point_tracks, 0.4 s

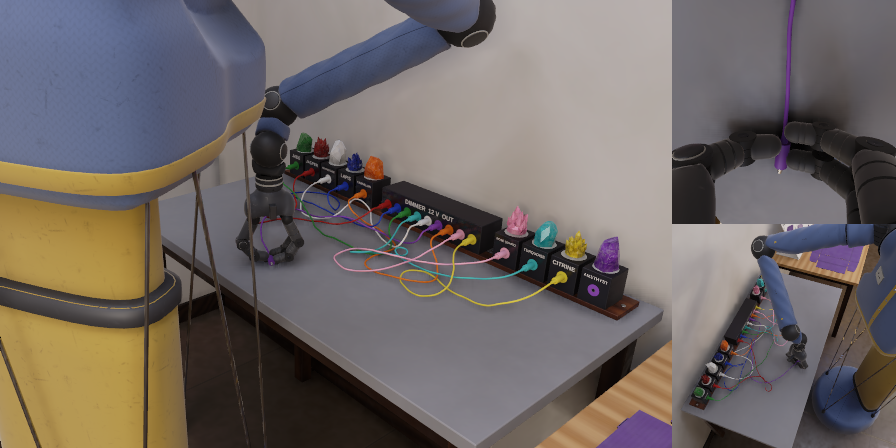R -149 82 1578, -2 91 41, 97 -9 24, 3, tips 0 -14 157, 15 10 160, -15 13 160. Base. Camera 723, 2 -91 -41
0: (268.7, 210.5, 1.529)
1: (264.6, 259.4, 1.575)
2: (274.5, 258.4, 1.581)
3: (0.000, -0.014, 0.157)
4: (0.015, 0.010, 0.160)
5: (-0.015, 0.013, 0.160)
base: (0.000, 0.000, 0.000)

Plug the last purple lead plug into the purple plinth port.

0: (268.8, 210.4, 1.529)
1: (265.3, 259.3, 1.575)
2: (274.0, 258.4, 1.580)
3: (0.000, 0.006, 0.144)
4: (0.015, -0.009, 0.149)
5: (-0.015, -0.006, 0.149)
